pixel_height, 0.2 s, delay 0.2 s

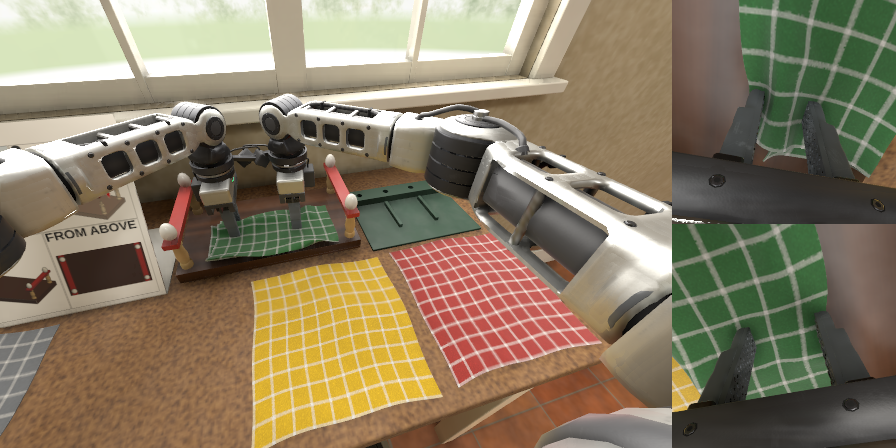R -87 369 440, 0 100 -1, -15 1 99, 48. L -212 368 407, 1 100 -1, 23 -1 -97, 32. Base. Head -18 42. Camera 408, 0 67 74, 100 0 0

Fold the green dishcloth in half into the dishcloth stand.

R295215035500500500501 L234225035500500500518 B500500500
